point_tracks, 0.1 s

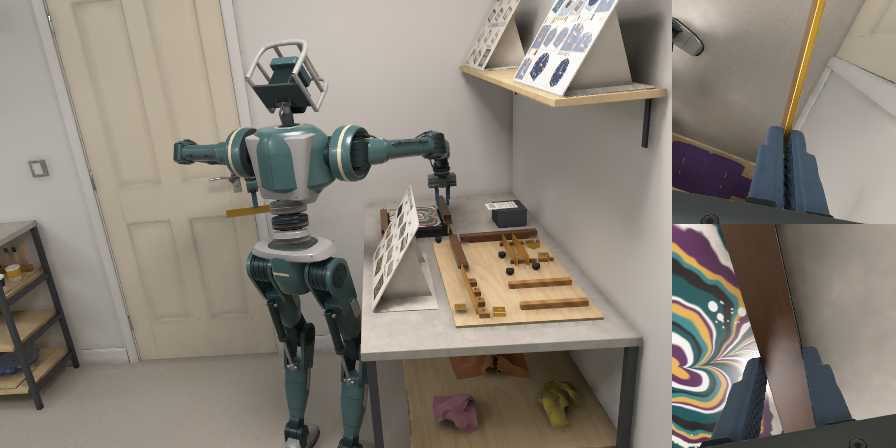R 442 -88 2188, 11 94 33, 99 -8 -9, 29. L -359 -85 2360, 10 94 33, -14 -32 94, 4. Base. Camera 770, -11 -94 -33
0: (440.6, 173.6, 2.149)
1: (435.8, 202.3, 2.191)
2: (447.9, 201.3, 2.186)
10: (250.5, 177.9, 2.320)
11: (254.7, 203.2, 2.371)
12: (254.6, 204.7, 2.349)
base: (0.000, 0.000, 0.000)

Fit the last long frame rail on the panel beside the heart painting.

0: (440.9, 174.6, 2.150)
1: (437.3, 203.1, 2.191)
2: (446.9, 202.3, 2.187)
10: (250.4, 177.9, 2.320)
11: (254.6, 203.2, 2.369)
12: (254.6, 204.5, 2.350)
